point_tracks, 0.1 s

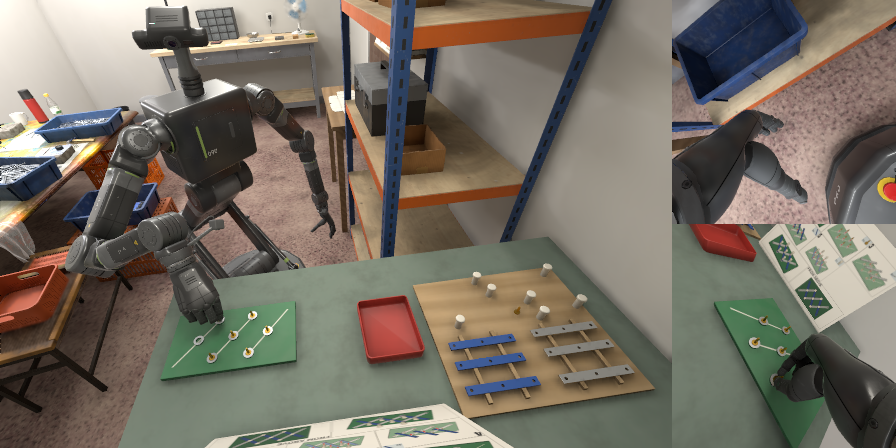R -274 208 700, 6 76 64, 60 49 -63, 0, tips 15 38 124, 16 55 125, 7 43 72, -10 41 64, -21 39 58. L -78 53 1689, -45 79 40, -87 -29 -41, 96, tips 15 12 123, 21 -106 124, 4 -106 125, -13 -107 122, -28 -104 102. Base. Camera 1472, -6 -76 -65
0: (198.1, 279.4, 0.623)
1: (214.9, 309.9, 0.706)
2: (218.0, 315.8, 0.693)
3: (0.015, 0.038, 0.124)
4: (0.016, 0.055, 0.125)
5: (0.007, 0.043, 0.072)
6: (-0.010, 0.041, 0.064)
7: (-0.021, 0.039, 0.058)
10: (330.6, 215.1, 1.641)
11: (311.7, 229.6, 1.666)
12: (330.1, 235.3, 1.713)
13: (0.015, 0.012, 0.123)
14: (0.021, -0.106, 0.124)
15: (0.004, -0.106, 0.125)
16: (-0.013, -0.107, 0.122)
17: (-0.028, -0.104, 0.102)
base: (0.000, 0.000, 0.000)

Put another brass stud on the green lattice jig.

0: (197.8, 279.8, 0.623)
1: (214.5, 310.2, 0.707)
2: (217.6, 316.2, 0.693)
3: (0.015, 0.040, 0.123)
4: (0.016, 0.054, 0.125)
5: (0.006, 0.043, 0.072)
